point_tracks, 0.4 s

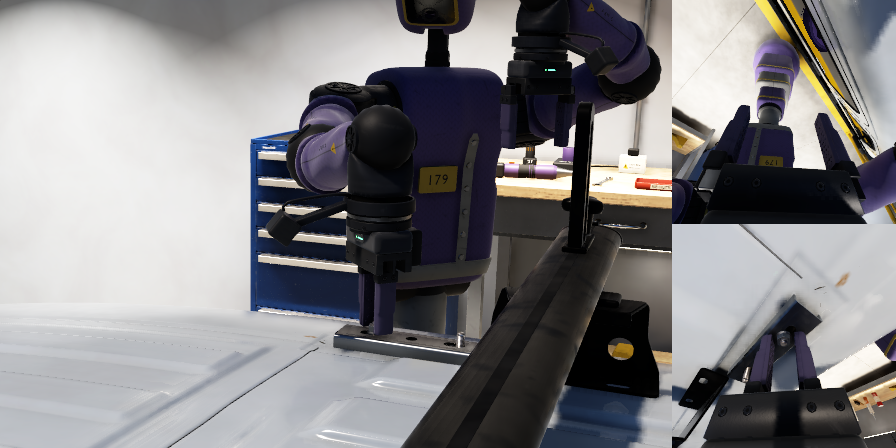R 40 93 877, -2 98 20, -41 -19 89, 21. L 244 -106 1083, -2 98 20, -91 7 -41, 68. Camera 1295, 2 -98 -20
0: (378.6, 197.5, 0.854)
1: (384.7, 322.7, 0.859)
2: (366.0, 311.1, 0.895)
10: (540.6, 36.8, 1.059)
11: (504.5, 137.8, 1.065)
12: (563.5, 135.9, 1.101)

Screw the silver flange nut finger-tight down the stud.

0: (378.1, 197.3, 0.853)
1: (395.2, 318.5, 0.872)
2: (354.6, 314.7, 0.882)
10: (540.4, 36.7, 1.059)
11: (504.3, 137.8, 1.065)
12: (563.3, 135.8, 1.101)
